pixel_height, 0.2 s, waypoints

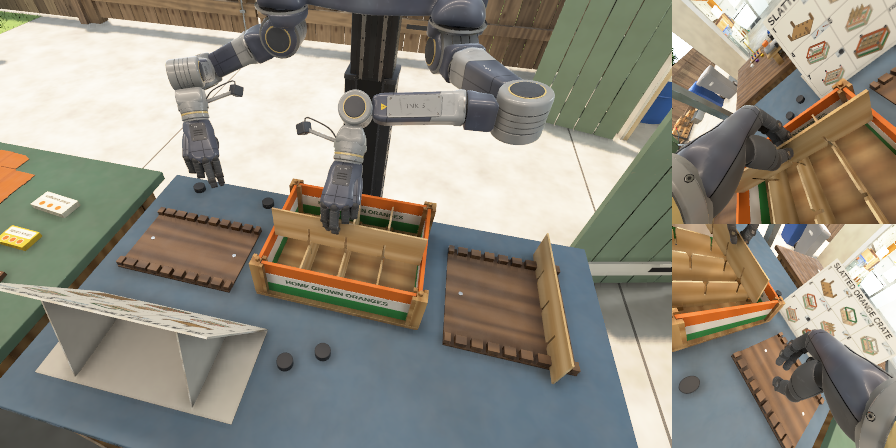R -281 577 694, 0 100 0, 27 0 -96, 17, tips 15 31 124, 23 63 125, 7 63 125, -10 40 66, -21 39 59. L 2 573 538, 0 100 -6, 25 6 97, 0, tips 15 -40 124, 24 -53 125, 5 -53 126, -10 -42 56, -22 -42 51. Base. Camera 749, 1 73 69, 100 -1 0

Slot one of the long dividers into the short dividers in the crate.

R216176172500500500501t500499500i501499500m501501500r500500499l500500500 L333228160503498500500t502481492i497511495m501509495r500500500l500500500 B500500500
